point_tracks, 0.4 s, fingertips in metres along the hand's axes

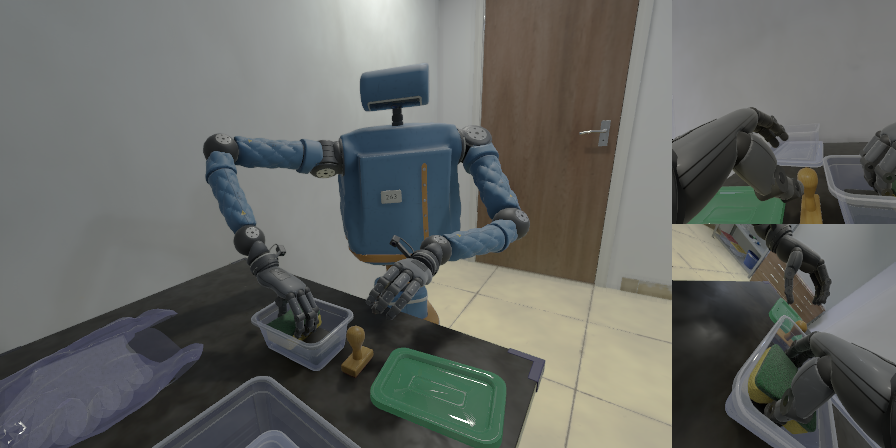R -87 223 686, 12 99 8, 79 -5 -61, 58, tips 17 9 124, 27 85 125, 6 83 125, -16 80 121. L 80 156 597, -66 73 -19, 14 37 92, 63, tips 17 -7 124, 27 -86 125, 6 -86 125, -16 -86 121. Camera 442, -9 -96 -28
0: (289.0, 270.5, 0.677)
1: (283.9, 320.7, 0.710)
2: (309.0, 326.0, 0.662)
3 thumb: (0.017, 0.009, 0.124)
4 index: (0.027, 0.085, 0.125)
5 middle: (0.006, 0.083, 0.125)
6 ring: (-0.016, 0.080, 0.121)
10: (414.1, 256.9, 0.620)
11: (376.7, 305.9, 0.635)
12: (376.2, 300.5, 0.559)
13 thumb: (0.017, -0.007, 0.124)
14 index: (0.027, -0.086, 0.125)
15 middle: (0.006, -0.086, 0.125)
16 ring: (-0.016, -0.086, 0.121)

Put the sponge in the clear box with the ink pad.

0: (284.4, 271.2, 0.676)
1: (281.8, 321.9, 0.704)
2: (301.7, 326.3, 0.666)
3 thumb: (0.017, 0.015, 0.124)
4 index: (0.027, 0.082, 0.125)
5 middle: (0.006, 0.082, 0.125)
6 ring: (-0.015, 0.078, 0.121)
10: (414.2, 256.9, 0.620)
11: (376.8, 306.0, 0.635)
12: (376.3, 300.6, 0.559)
13 thumb: (0.016, -0.007, 0.124)
14 index: (0.027, -0.087, 0.124)
15 middle: (0.006, -0.087, 0.125)
